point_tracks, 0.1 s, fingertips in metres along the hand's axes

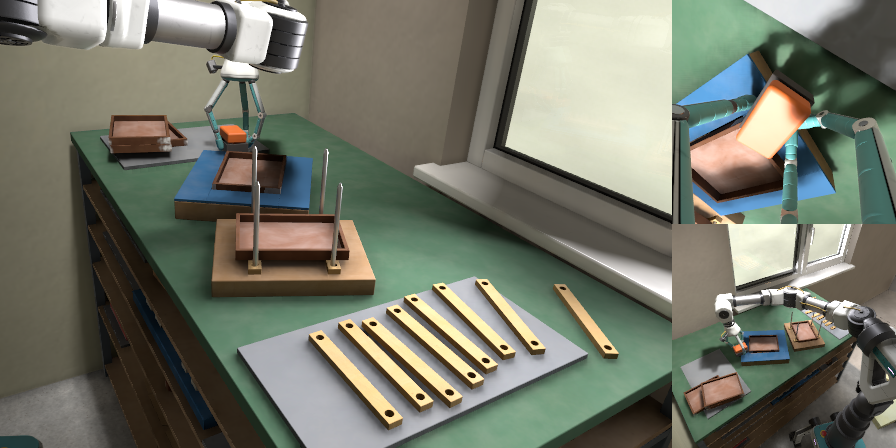R -221 -180 1302, -5 96 27, 86 -9 51, 36, tips 0 -42 199, 4 15 194, -6 14 194. Base. Camera 1290, 8 -89 -44
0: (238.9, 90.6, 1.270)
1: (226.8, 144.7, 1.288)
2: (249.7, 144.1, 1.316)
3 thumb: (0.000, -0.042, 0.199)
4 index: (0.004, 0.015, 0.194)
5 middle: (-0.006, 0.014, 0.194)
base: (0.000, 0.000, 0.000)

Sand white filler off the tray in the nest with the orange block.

0: (241.7, 90.1, 1.281)
1: (232.6, 143.7, 1.302)
2: (249.3, 143.4, 1.323)
3 thumb: (0.000, -0.004, 0.190)
4 index: (0.000, 0.000, 0.190)
5 middle: (0.002, -0.015, 0.185)
base: (0.000, 0.000, 0.001)
